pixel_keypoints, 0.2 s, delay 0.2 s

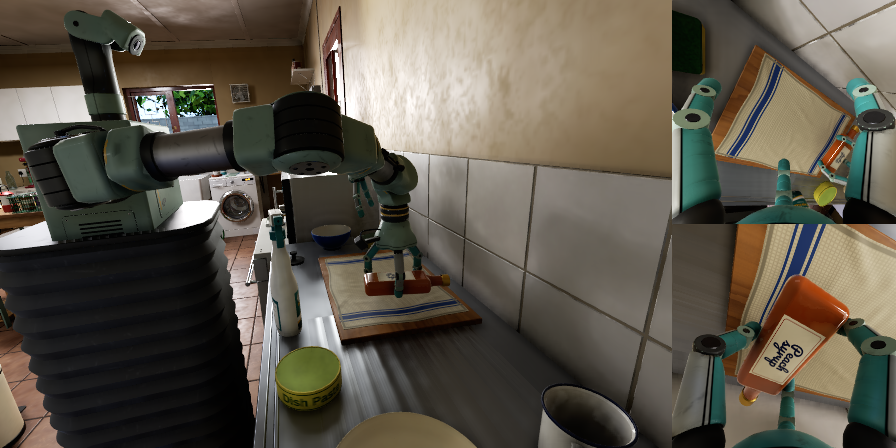R 135 132 713, 6 96 28, 1 -28 96, 94, tips 0 -38 149, 51 37 147, -51 37 146. L 131 -68 986, 47 87 10, 83 -40 -40, 142, tips 0 82 147, 71 -41 147, -71 -41 147. Base. Camera 407, -7 -96 -27

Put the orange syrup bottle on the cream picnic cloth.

R538491642544569655536547618t500525492i494487500m506487501 L523415500 B500500500
